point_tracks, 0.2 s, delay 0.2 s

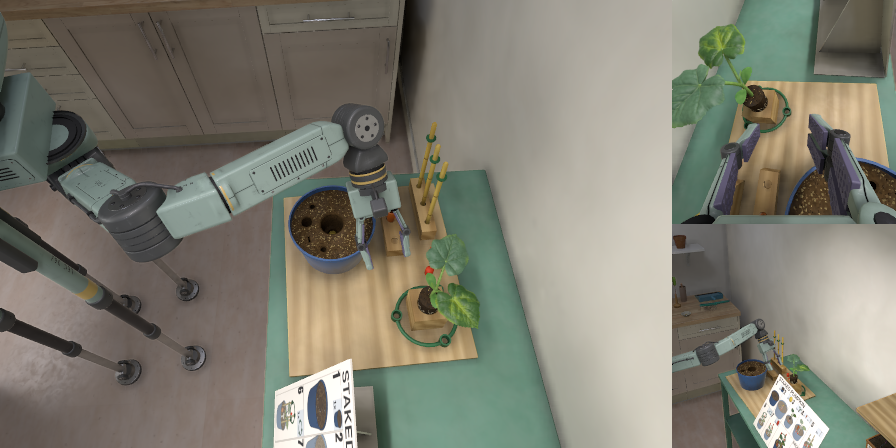R 95 52 782, 25 87 44, -97 25 5, 61. Base. Camera 881, -4 -50 -87
0: (372.1, 193.8, 0.730)
1: (406.2, 245.4, 0.780)
2: (364.4, 256.0, 0.784)
base: (0.000, 0.000, 0.000)

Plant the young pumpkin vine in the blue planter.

0: (370.0, 198.4, 0.739)
1: (412.0, 244.8, 0.783)
2: (374.5, 264.5, 0.774)
